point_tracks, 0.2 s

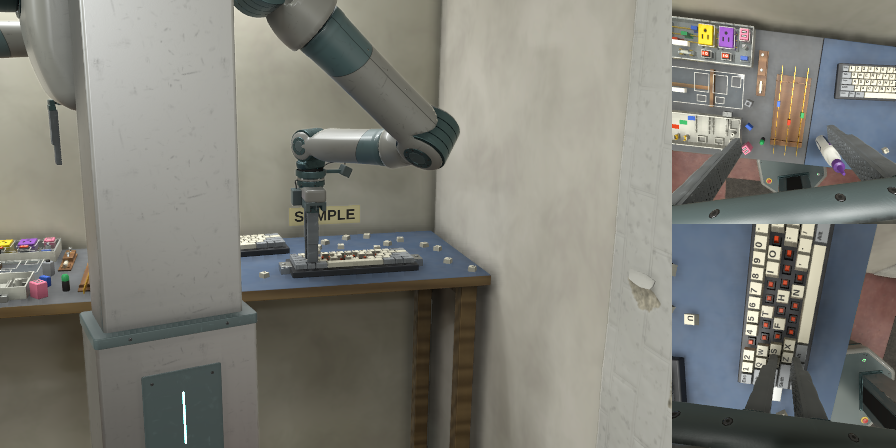R -57 72 1784, 0 97 24, 21 23 -95, 21. L -547 -150 1715, 0 97 24, 89 -11 44, 128. Base. Camera 1334, 0 -97 -24
0: (310.1, 203.6, 1.756)
1: (308.8, 251.8, 1.804)
2: (311.9, 256.5, 1.765)
10: (86.2, 101.7, 1.687)
11: (123.7, 153.7, 1.748)
12: (55.4, 158.1, 1.682)
base: (0.000, 0.000, 0.000)

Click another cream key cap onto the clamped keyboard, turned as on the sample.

0: (310.2, 207.1, 1.758)
1: (308.9, 255.1, 1.805)
2: (312.0, 259.9, 1.767)
10: (86.3, 101.9, 1.688)
11: (123.8, 153.9, 1.748)
12: (55.5, 158.3, 1.683)
